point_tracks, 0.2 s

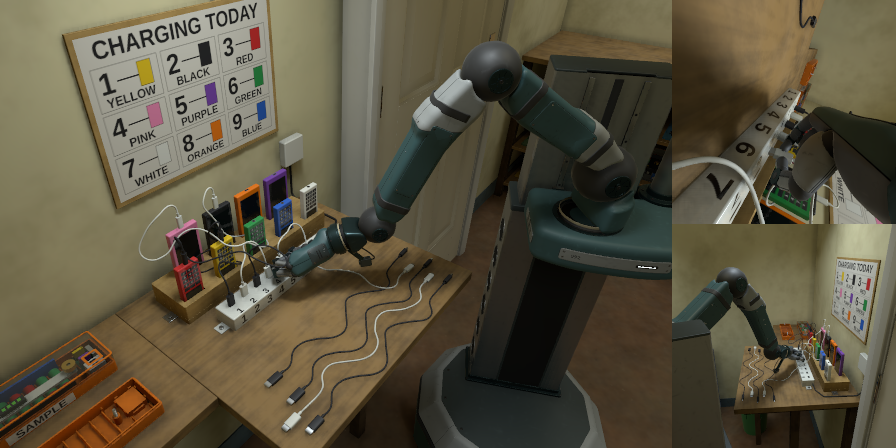R -127 82 1077, -73 6 68, -57 49 -66, 3, tips 15 33 107, 18 57 111, 7 45 63. Base. Camera 749, 0 -81 -59
0: (315.7, 260.3, 0.996)
1: (280.0, 257.7, 1.085)
2: (273.2, 263.4, 1.070)
3: (0.015, 0.033, 0.107)
4: (0.018, 0.057, 0.111)
5: (0.007, 0.045, 0.063)
base: (0.000, 0.000, 0.000)

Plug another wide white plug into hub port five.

0: (316.5, 260.7, 1.002)
1: (280.9, 258.7, 1.090)
2: (275.0, 263.7, 1.077)
3: (0.021, 0.051, 0.095)
4: (0.024, 0.033, 0.092)
